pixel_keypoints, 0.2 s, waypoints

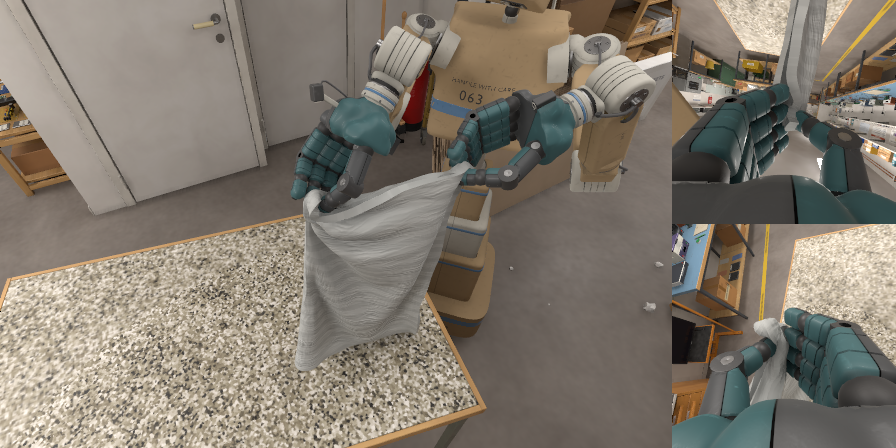R -22 -46 687, -49 85 18, -40 -40 83, 3, tips 0 -18 178, 43 11 183, 14 11 183, -14 11 183, -43 11 183. L 228 -106 692, -87 44 21, 29 81 -50, 2, tips 0 24 180, 43 -3 183, 14 -3 183, -14 -3 183, -43 -3 183. Camera 1049, -3 -67 -74

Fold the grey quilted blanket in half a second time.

R523353479488448477484443472t500504498i500498499m500498499r500498499l500498499 L697345482633399476629390474t500496499i500502499m500502499r500502499l500502499
